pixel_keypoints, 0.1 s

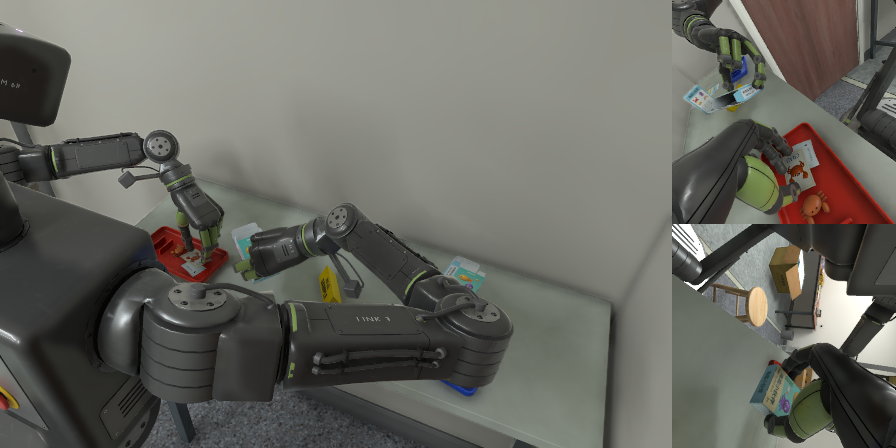R -141 72 986, -40 9 91, -85 32 -41, 51, tips 15 13 124, 24 80 125, 6 80 126, -10 43 56, -22 42 51. L -287 56 1086, -9 83 54, -82 -37 44, 25, tips 15 -23 124, 24 -73 125, 6 -53 125, -10 -41 61, -21 -40 55. Base. Camera 773, 1 -76 -65

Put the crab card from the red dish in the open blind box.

R444553500438548497412563503t501519497i499491499m500492498r500500500l500500500 L358460494355528493368540496t500497500i500504500m500502500r500500500l500500500 B500500500
